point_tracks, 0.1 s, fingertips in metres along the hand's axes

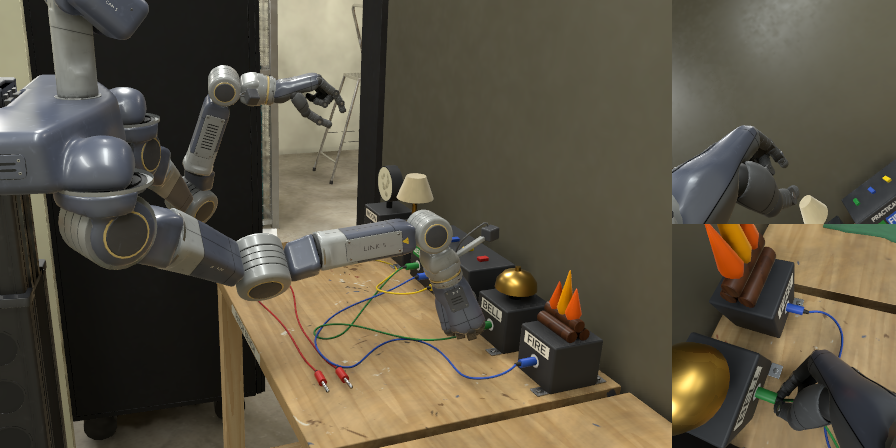R 262 197 1373, 26 48 84, 28 79 -54, 0, tips 13 39 124, 16 54 126, 7 44 65, -10 41 57, -21 40 52. L -5 -232 1535, 69 62 37, -69 71 10, 14, tips 15 -26 125, 15 -68 126, 6 -43 74, -10 -40 66, -21 -39 60. Base. Camera 676, 2 -94 -33
0: (465.5, 301.9, 1.272)
1: (470.6, 321.7, 1.378)
2: (474.6, 330.8, 1.368)
3 thumb: (0.013, 0.039, 0.124)
4 index: (0.016, 0.054, 0.126)
5 middle: (0.007, 0.044, 0.065)
6 ring: (-0.010, 0.041, 0.057)
7 little: (-0.021, 0.040, 0.052)
10: (292.3, 74.7, 1.490)
11: (326.9, 119.8, 1.537)
12: (338.1, 108.0, 1.533)
13 thumb: (0.015, -0.026, 0.125)
14 index: (0.015, -0.068, 0.126)
15 middle: (0.006, -0.043, 0.074)
16 ring: (-0.010, -0.040, 0.066)
17 little: (-0.021, -0.039, 0.060)
base: (0.000, 0.000, 0.000)

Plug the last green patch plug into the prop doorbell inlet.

0: (467.2, 301.6, 1.273)
1: (472.9, 320.7, 1.379)
2: (477.1, 330.0, 1.368)
3 thumb: (0.017, 0.054, 0.119)
4 index: (0.019, 0.037, 0.120)
5 middle: (0.007, 0.044, 0.064)
10: (293.1, 75.0, 1.491)
11: (327.6, 120.2, 1.538)
12: (338.9, 108.4, 1.534)
14 index: (0.015, -0.068, 0.125)
15 middle: (0.006, -0.043, 0.075)
17 little: (-0.021, -0.039, 0.059)
